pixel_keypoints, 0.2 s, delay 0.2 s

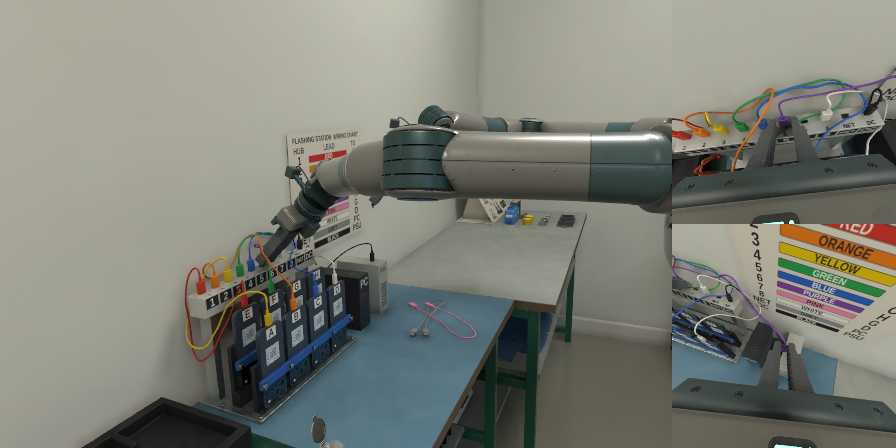R 110 -71 1364, -57 74 36, 30 -22 93, 12. L -159 76 1134, -58 65 50, 49 -21 84, 27. Base. Camera 566, -5 -98 -21

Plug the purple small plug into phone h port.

R564411497537462501539460493 L467472478 B500500500
